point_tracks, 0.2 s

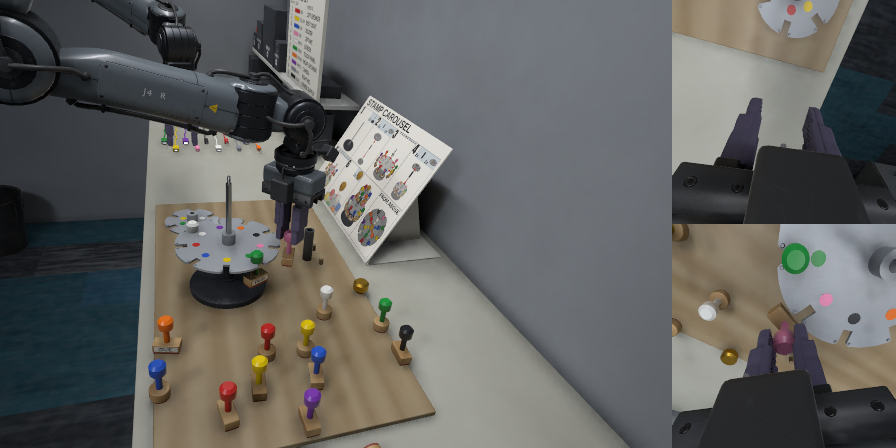R -81 16 794, -12 87 47, -88 -31 36, 21. L -356 -196 1046, -11 87 47, -91 10 -39, 42. Base. Camera 537, 11 -87 -48
0: (294.1, 168.8, 0.737)
1: (298.9, 235.9, 0.787)
2: (279.6, 228.5, 0.801)
10: (178.8, 85.7, 0.989)
11: (167.2, 138.6, 1.034)
12: (195.4, 138.0, 1.059)
base: (0.000, 0.000, 0.000)

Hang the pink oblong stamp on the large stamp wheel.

0: (282.7, 171.2, 0.738)
1: (283.5, 236.2, 0.792)
2: (273.8, 232.4, 0.799)
10: (178.8, 85.7, 0.989)
11: (167.1, 138.7, 1.034)
12: (195.3, 138.1, 1.058)
